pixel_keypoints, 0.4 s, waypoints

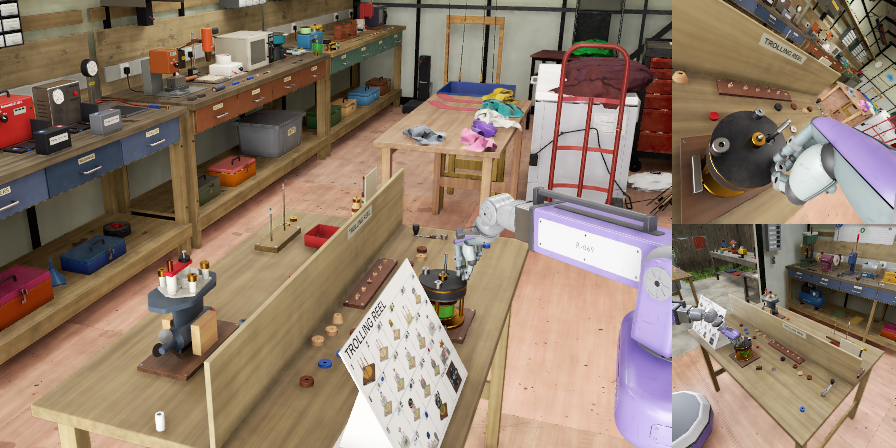R 318 122 1807, 0 94 34, -32 -33 89, 8, tips 14 36 122, 23 59 122, 6 57 122, -8 29 71, -16 30 62. Base. Camera 907, 0 -93 -36

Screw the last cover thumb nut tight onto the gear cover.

R629504500624573503627569498t504512496i500496499m500495498r500499495l500501497 B500500500
